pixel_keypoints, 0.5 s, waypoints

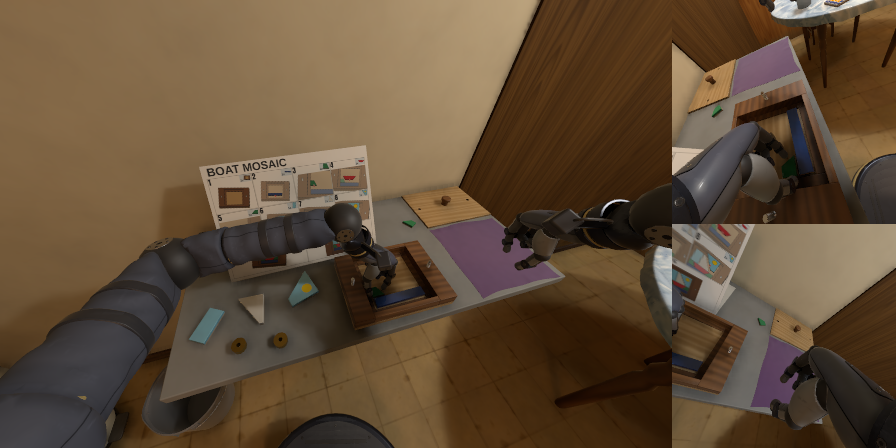R 356 63 447, 0 73 68, -1 -68 73, 15, tips 15 26 124, 15 68 125, 7 44 74, -10 40 66, -21 39 59. L 100 155 543, -5 88 47, -86 20 -47, 16, tips 15 -25 124, 15 -69 126, 7 -44 70, -10 -40 62, -22 -40 55. Base. Camera 523, 0 -73 -68

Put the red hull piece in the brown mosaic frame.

R715476500680554505672537495t500500500i500499500m500500500r500500499l500500499 L549517457t500500500i500500500m499500504r500500504l501500502 B500500500
